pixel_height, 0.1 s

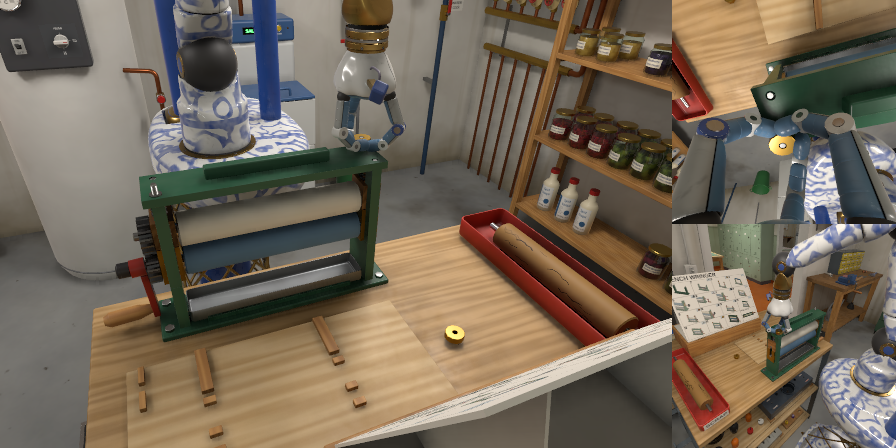R 45 282 653, 0 100 0, -93 0 37, 15, tips 0 -16 132, 10 -8 128, 6 18 127. Base. Camera 519, 1 54 84, 100 -2 0

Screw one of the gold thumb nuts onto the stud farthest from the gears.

R361145239500468501517t500489502i513519505m473497505 B500500500
